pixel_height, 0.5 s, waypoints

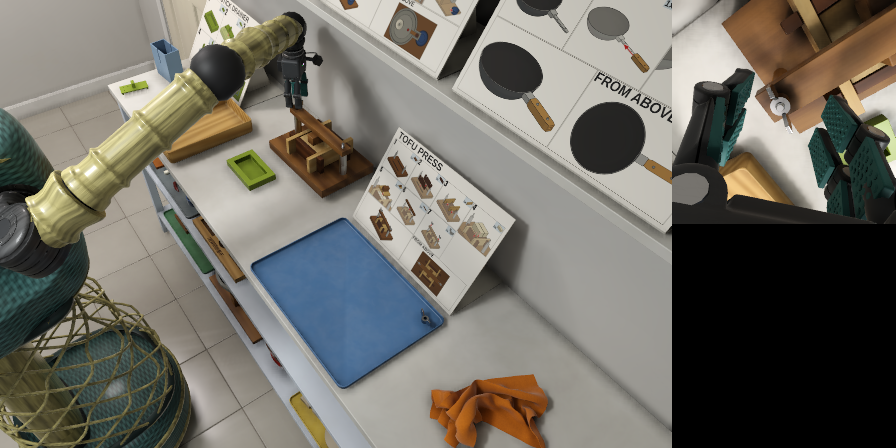R -128 1007 1477, 1 100 -1, -22 0 -98, 58. Base. Camera 1187, 0 73 68, 100 1 0

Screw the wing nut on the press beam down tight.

R296099169500427502500 B500500500
